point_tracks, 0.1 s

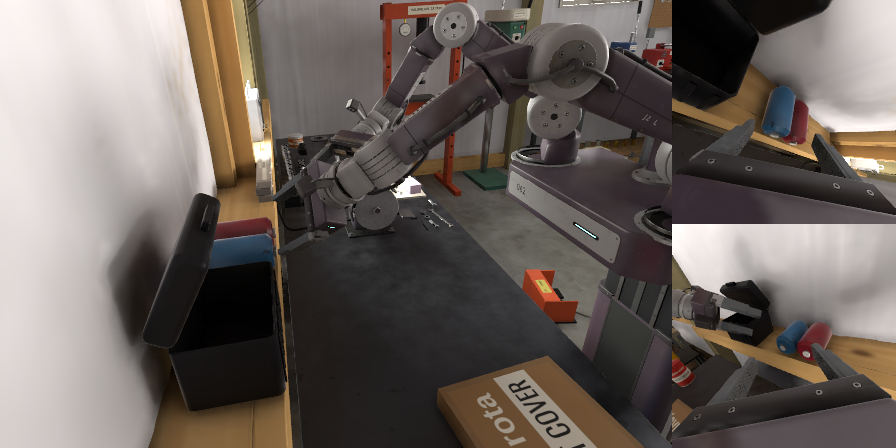R -28 -110 954, -61 66 -43, -73 -26 63, 92. L -98 -1 779, -64 35 68, -15 -93 34, 97. Camera 483, -6 -89 -45
0: (353.6, 144.5, 1.006)
1: (340.7, 179.7, 0.919)
2: (305.8, 170.3, 0.990)
10: (322.2, 196.9, 0.697)
11: (279.4, 194.2, 0.799)
12: (285.9, 252.0, 0.759)

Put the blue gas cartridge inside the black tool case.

0: (354.9, 140.6, 1.020)
1: (342.2, 175.5, 0.934)
2: (307.9, 166.5, 1.005)
10: (319.8, 202.2, 0.709)
11: (277.4, 197.6, 0.810)
12: (284.7, 255.1, 0.773)
